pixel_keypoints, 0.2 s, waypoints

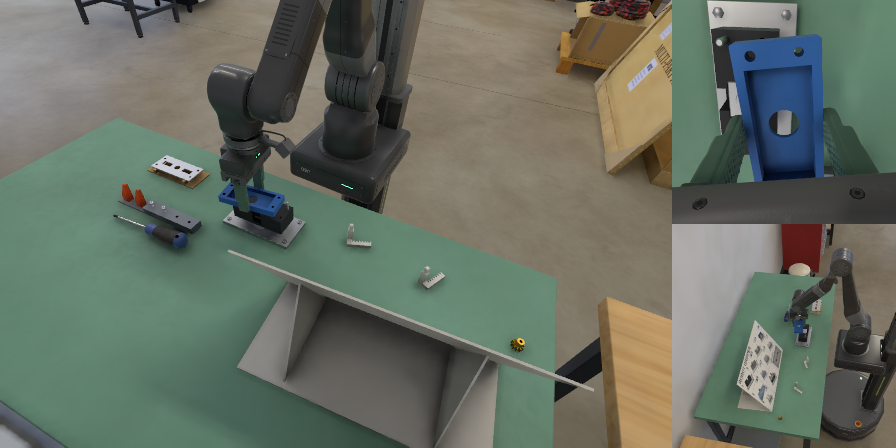R -174 -58 736, -6 70 71, -31 66 -68, 55. Base. Camera 612, 7 -70 -71

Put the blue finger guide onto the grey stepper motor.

R418376532431436523415462535 B500500500
